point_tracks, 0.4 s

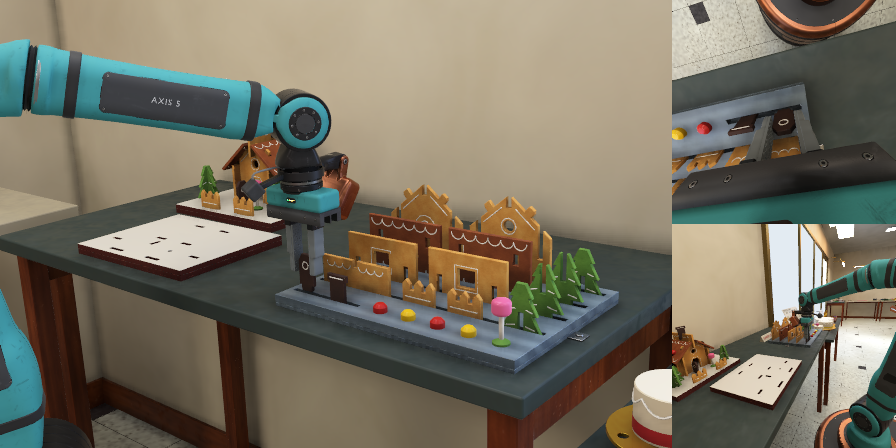R -45 62 1340, 5 96 27, -75 -14 65, 29. Camera 474, -4 -96 -27
0: (300.9, 187.3, 1.308)
1: (317.4, 266.3, 1.324)
2: (293.9, 260.8, 1.356)

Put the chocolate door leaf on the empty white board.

0: (275.4, 160.5, 1.339)
1: (293.0, 237.6, 1.357)
2: (268.1, 233.8, 1.384)
